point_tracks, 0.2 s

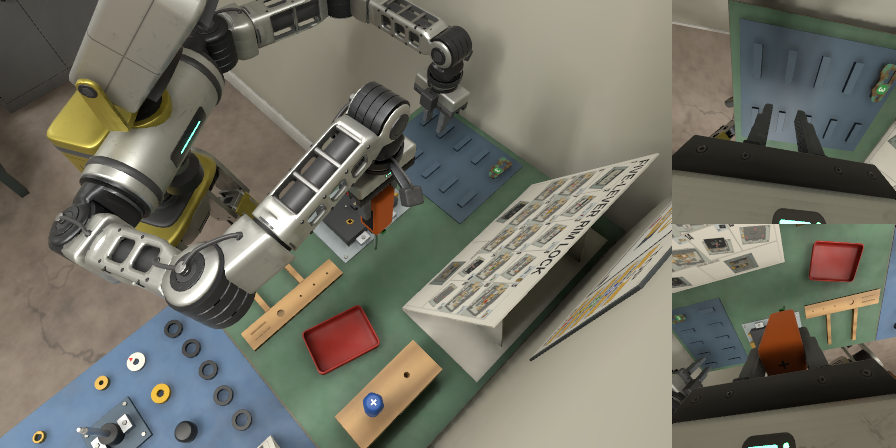R 65 -36 742, 6 48 88, -74 61 -28, 42. L 223 -232 1035, 5 46 89, 62 68 -39, 32. Base. Camera 896, -6 -47 -88
0: (376.5, 156.4, 0.637)
1: (388.8, 189.8, 0.751)
2: (361.5, 212.6, 0.734)
10: (441.9, 81.6, 0.928)
11: (441.8, 127.4, 1.025)
12: (425.5, 113.7, 1.045)
base: (0.000, 0.000, 0.000)

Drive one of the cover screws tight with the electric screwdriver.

0: (366.8, 124.2, 0.670)
1: (378.0, 162.2, 0.783)
2: (355.9, 180.0, 0.768)
10: (441.7, 81.5, 0.929)
11: (441.7, 127.3, 1.025)
12: (425.5, 113.6, 1.045)
